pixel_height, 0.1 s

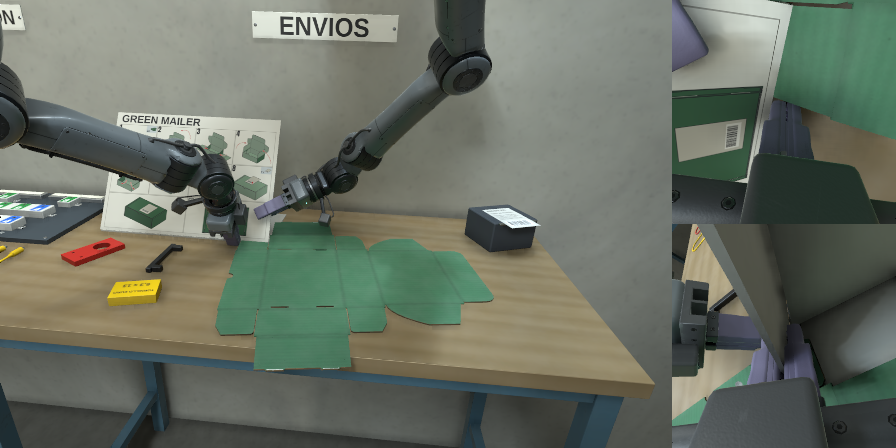R -166 370 948, -89 43 -15, 10 50 86, 7. L -225 419 900, 2 87 50, -7 50 -86, 0. Base. Camera 435, 1 38 92, 100 -3 0

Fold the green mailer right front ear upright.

R261212065500500500493 L238240011500501498505
